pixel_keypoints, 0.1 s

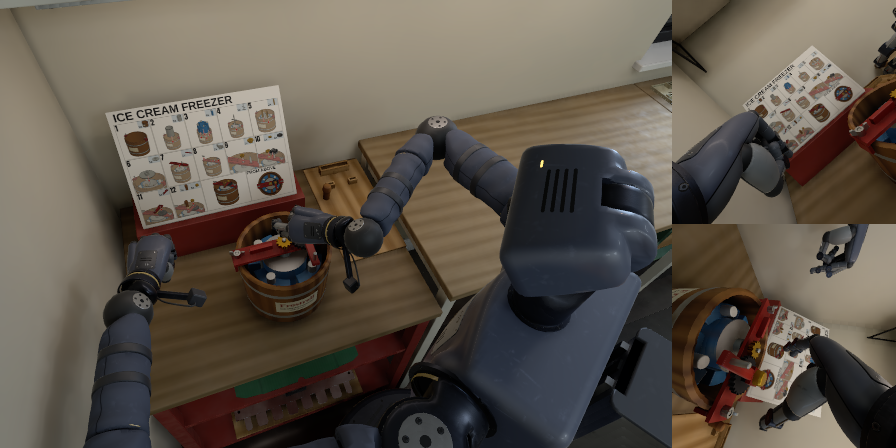R -72 2 986, -10 -20 97, -100 2 -10, 96, tips 16 -12 123, 24 106 124, 7 106 125, -10 40 66, -22 39 59. L -340 68 901, -10 15 98, 5 99 -14, 0, tips 21 -44 80, 18 -48 124, 6 -44 74, -10 -40 67, -22 -39 60. Base. Camera 1063, 6 -62 -78

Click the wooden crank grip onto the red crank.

R469514504494496504443497504t499505501i500497501m500498500r500500500l500500500 Lt501499500i500499500m500500501r500500500l499500501 B500500500
